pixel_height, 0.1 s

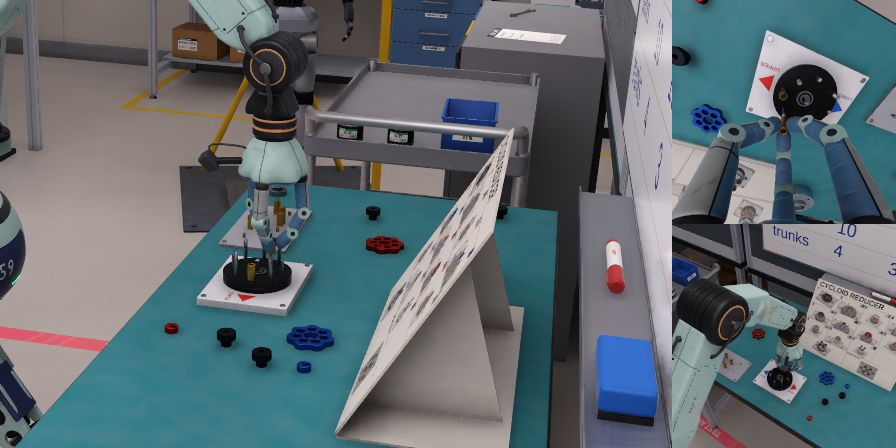R -64 565 1473, 0 100 0, 35 0 94, 7, tips 0 -12 146, 10 6 146, -10 5 147. Base. Camera 656, 2 34 94, 100 -5 0

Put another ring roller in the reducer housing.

R271240086500500500493t500507497i491495495m511494494
